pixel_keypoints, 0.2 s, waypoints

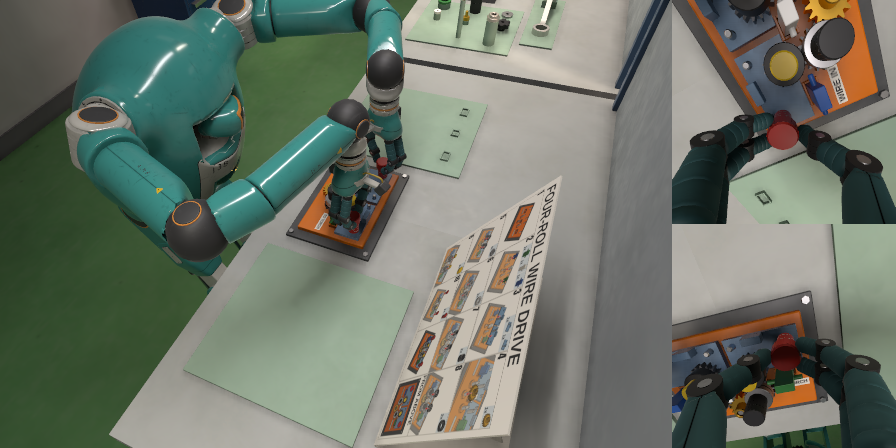R 35 -19 954, 7 65 76, -57 65 -50, 22, tips 0 -20 146, 12 19 146, -12 19 146. L 106 -141 1059, 6 64 76, -60 -59 54, 21, tips 0 20 145, 12 -18 147, -12 -18 146. Base. Camera 786, -6 -65 -76

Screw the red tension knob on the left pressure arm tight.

R514420500520479496512491504t500506498i500497499m500495498 L547342500542401496549410504t500494498i500508497m500505498 B500500500
